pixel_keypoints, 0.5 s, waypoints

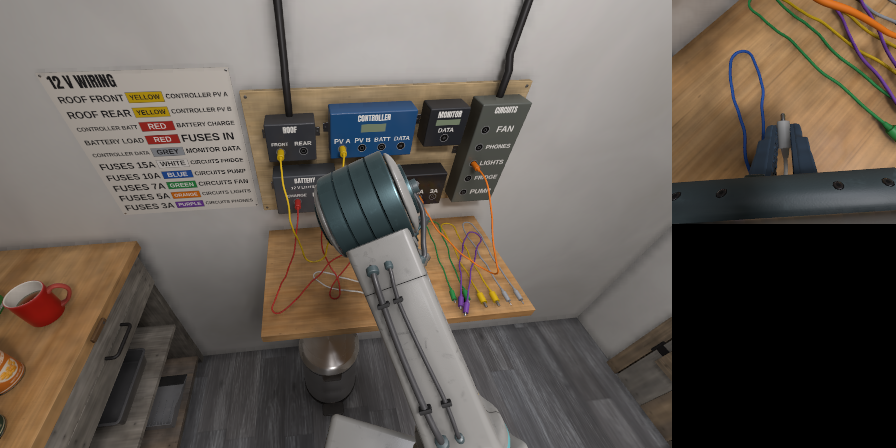R 212 105 866, 34 29 89, 80 41 -44, 13. Base. Head 15 43. Camera 1577, 0 -73 -68

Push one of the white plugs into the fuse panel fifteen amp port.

R559485429548500442555501458 B500500500
